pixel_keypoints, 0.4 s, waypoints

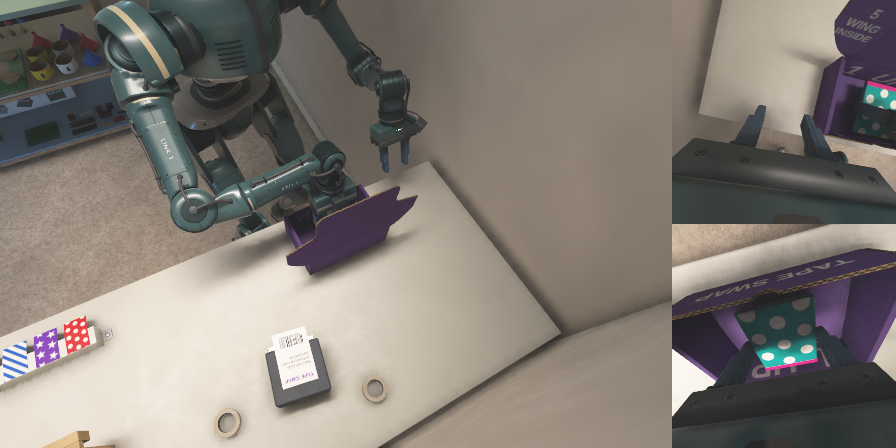R -1 -7 969, 8 67 74, 88 -40 27, 84. L 158 -162 981, 15 76 64, -88 40 -27, 50. Base. Camera 915, 4 -48 -88

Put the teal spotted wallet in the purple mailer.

R495462538483520537515499534 L555346500 B500500500
